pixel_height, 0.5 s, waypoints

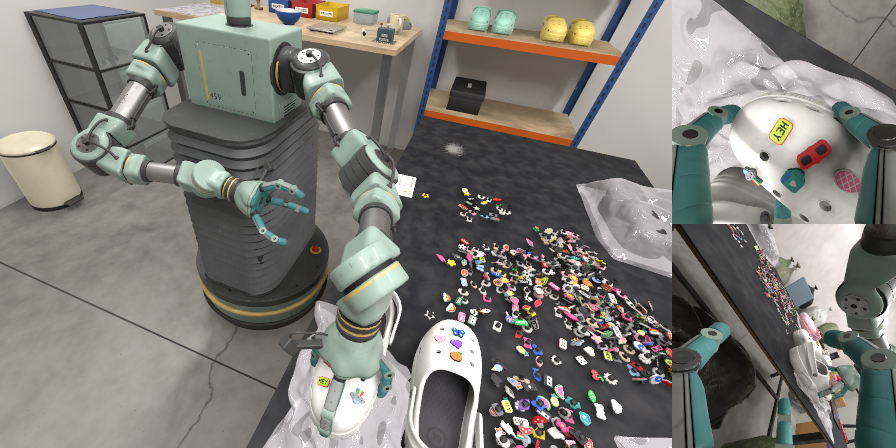R -60 492 614, 94 14 -32, -22 -50 -84, 120, tips 0 -74 146, 50 29 146, -63 37 146. L 47 538 230, -7 98 -16, -61 9 79, 113, tips 0 67 146, 52 -31 147, -56 -35 147. Camera 583, 5 64 77, 100 -7 0

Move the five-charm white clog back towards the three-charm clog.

R295213091500500500501t500501500i499500500m500500500 L340391042500500500485t500462496i457526489m545529490
